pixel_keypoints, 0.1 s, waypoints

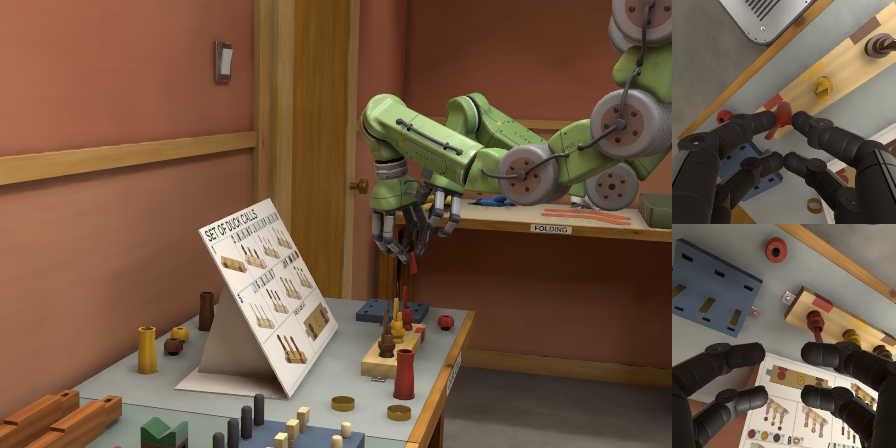R 185 20 1689, -31 95 6, 26 15 -95, 24, tips 19 -20 131, 18 20 131, -18 20 131, -18 -20 131. L 128 53 1567, 17 95 27, -82 29 -50, 11, tips 18 13 146, 18 -14 146, -18 -7 144, -18 7 144. Base. Camera 1301, 3 -99 -15

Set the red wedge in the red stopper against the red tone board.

R615435542608517545615521549t500500500i500500500m500500500r500501499 L574471551569562544574560545t500494498i500508497m500502500r500499500 B500500500
